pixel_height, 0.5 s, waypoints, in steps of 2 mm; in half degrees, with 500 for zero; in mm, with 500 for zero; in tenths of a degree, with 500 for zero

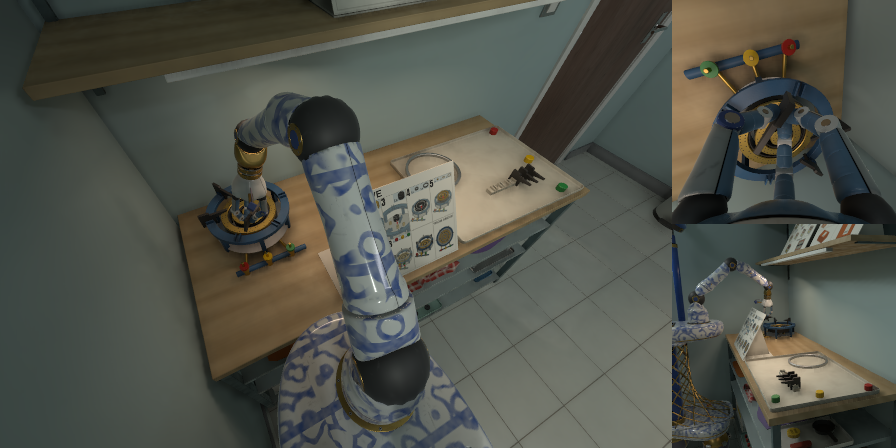R -251 630 516, -24 96 -16, -94 -18 28, 3, tips 0 -13 146, 3 5 145, -7 5 144. Base. Camera 1600, 0 79 61, 100 0 0

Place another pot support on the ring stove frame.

R233224479503473507506t500518490i480485483m518489486
